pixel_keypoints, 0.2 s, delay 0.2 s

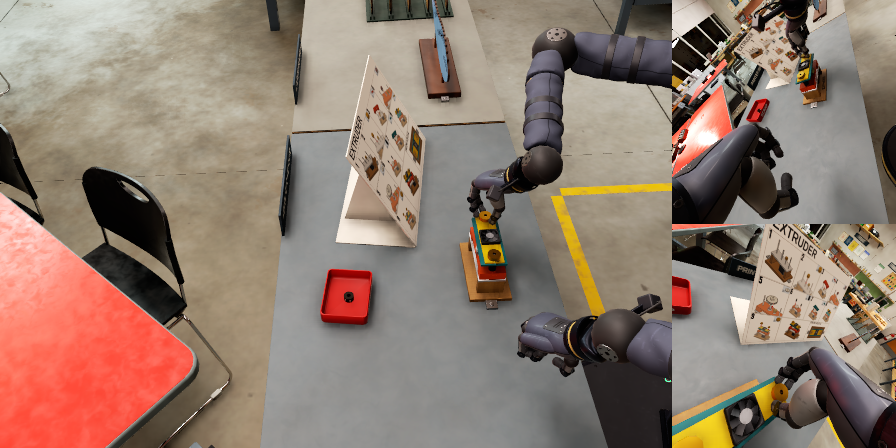R 325 -21 1362, 7 71 70, -58 -54 61, 21, tips 14 28 125, 25 64 126, 6 64 125, -10 42 56, -22 42 51. L 353 227 1055, 7 71 70, 57 55 -62, 13, tips 17 -27 106, 17 -68 108, 7 -43 74, -10 -40 66, -21 -39 59. Base. Camera 1923, -7 -71 -70

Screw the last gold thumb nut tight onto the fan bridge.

R653421500658492500636477501t501494500i499508500m500508500r500499506l500498503 L719634500t501500501i501500500m500500500r500500500l500500500 B500500500
